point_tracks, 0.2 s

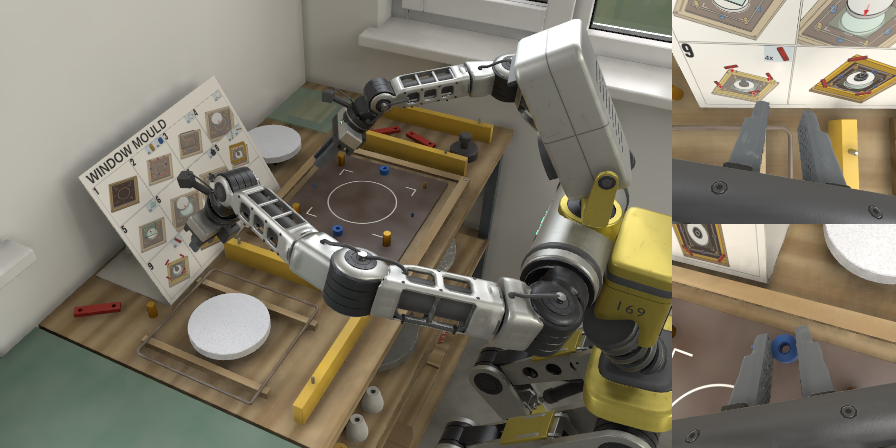R -37 -151 1611, -63 61 48, -3 -64 77, 20. L -259 32 1353, -43 46 78, 62 -48 62, 26. Base. Camera 1773, -2 -77 -64
0: (352.5, 122.6, 1.553)
1: (319.2, 162.7, 1.595)
2: (319.0, 152.8, 1.626)
10: (220.0, 210.6, 1.259)
11: (210.0, 233.9, 1.367)
12: (192.4, 245.5, 1.339)
base: (0.000, 0.000, 0.000)

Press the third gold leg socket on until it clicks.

0: (347.4, 137.9, 1.540)
1: (314.0, 175.7, 1.590)
2: (313.8, 170.6, 1.605)
10: (200.1, 226.2, 1.231)
11: (186.2, 246.6, 1.337)
12: (169.5, 260.1, 1.307)
